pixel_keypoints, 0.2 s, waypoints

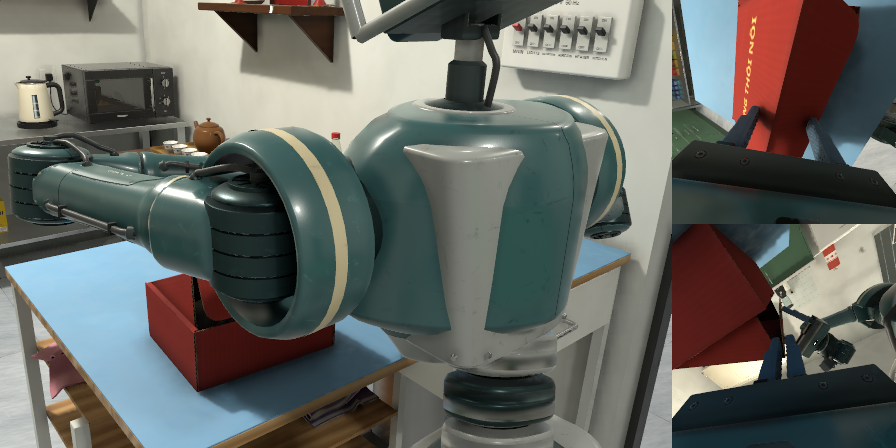R 19 65 1062, -79 18 -59, 59 -3 -81, 8. L -125 73 976, -35 65 67, 49 74 -46, 67. Base. Camera 570, 3 -94 -33

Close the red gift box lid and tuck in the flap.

R567532507510552509522553506 L442493500432599502409539499
